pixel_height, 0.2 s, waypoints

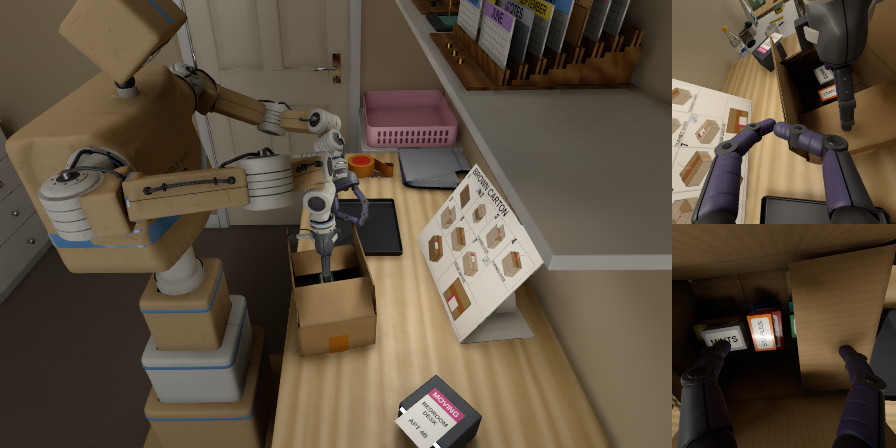R -34 752 807, 6 100 1, -1 -1 100, 126, tips 0 -71 146, 0 74 145. L 35 665 902, 27 57 -77, -91 40 -2, 0, tips 0 -3 136, 0 -16 147. Base. Camera 872, -1 60 80, 100 2 0

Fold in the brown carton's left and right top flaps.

R328271120499501500487t500506500i500488502 L349228186502501504552t500556513i500500500 B500500500
